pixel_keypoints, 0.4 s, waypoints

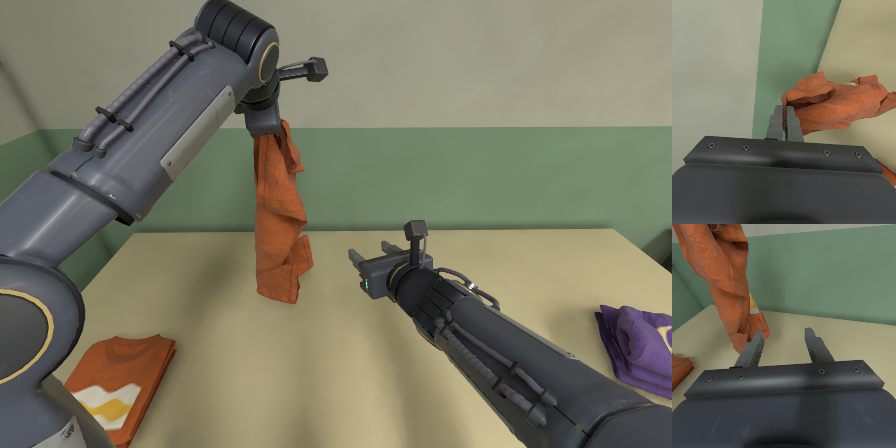R 65 52 569, -33 -27 91, 94 -20 28, 59. L -120 -191 545, -6 1 100, 13 99 0, 4. Base. Head 0 36. Camera 707, 0 -81 -58

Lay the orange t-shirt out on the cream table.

R566580500 L423302505433355504436330503
